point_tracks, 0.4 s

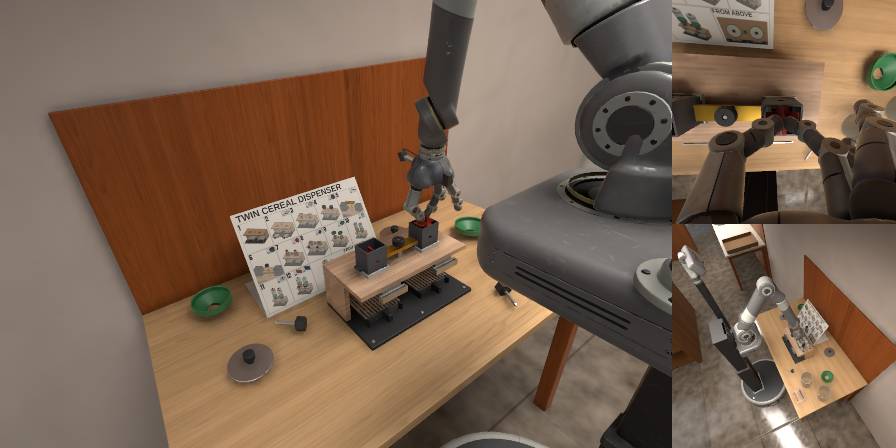R 236 -28 924, 7 76 64, 83 -40 39, 0, tips 0 -13 175, 30 99 175, 0 8 178, -30 98 175. Base. Camera 678, -8 -87 -48
0: (427.8, 174.1, 0.847)
1: (420.3, 213.8, 0.920)
2: (425.8, 211.0, 0.928)
3: (0.000, -0.013, 0.175)
4: (0.030, 0.099, 0.175)
5: (0.000, 0.008, 0.178)
6: (-0.030, 0.098, 0.175)
base: (0.000, 0.000, 0.000)

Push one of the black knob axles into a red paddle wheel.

0: (429.6, 179.0, 0.847)
1: (420.5, 217.4, 0.924)
2: (426.0, 214.5, 0.932)
3: (0.000, -0.004, 0.171)
5: (0.000, -0.005, 0.173)
